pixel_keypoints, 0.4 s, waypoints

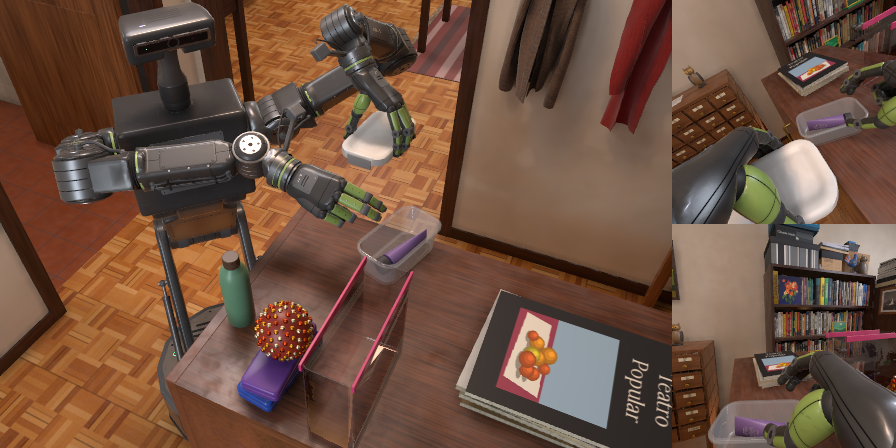R 56 -28 1010, 79 43 43, 38 21 -90, 49, tips 15 15 125, 24 79 125, 6 79 126, -10 40 66, -22 39 60. L 73 -157 1126, -10 87 49, -85 -33 41, 94, tips 15 10 124, 21 -98 125, 3 -99 125, -13 -99 122, -28 -106 101. Camera 1955, -1 -73 -68

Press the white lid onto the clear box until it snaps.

R427418499484463489493476480t500500500i500500500m500500500r500500499l500500500 L555330447522409451567437451t499463503i500522502m500515500r500506501l500500500
